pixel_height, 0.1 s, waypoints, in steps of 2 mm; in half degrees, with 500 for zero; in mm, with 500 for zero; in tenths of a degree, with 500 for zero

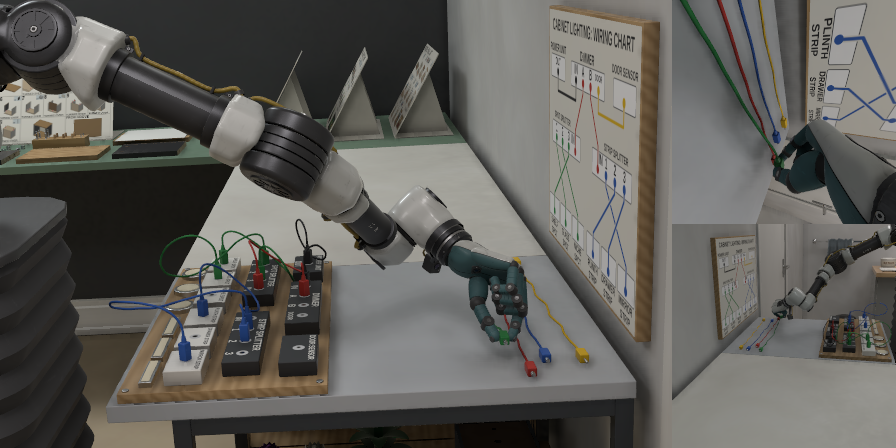R 206 504 1280, -2 67 -75, 100 0 -3, 0, tips 15 36 125, 16 58 126, 7 44 69, -10 40 61, -21 40 55. Base. Camera 1363, -1 25 97, 100 6 0

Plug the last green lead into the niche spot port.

R494305446501500500499t502514495i503485495m500500498r500500498l500500500 B500500500
